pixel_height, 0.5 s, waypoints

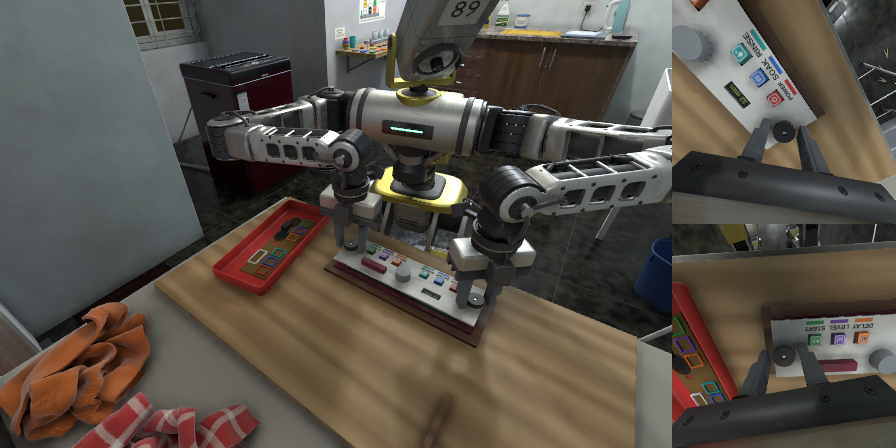R 18 444 527, 0 100 0, 89 0 -45, 38. L 225 444 373, 0 100 0, 100 0 8, 38. Base. Camera 508, -2 60 80, 100 3 0

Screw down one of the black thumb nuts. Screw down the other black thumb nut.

R350243064500373500500 L474298064500374500500
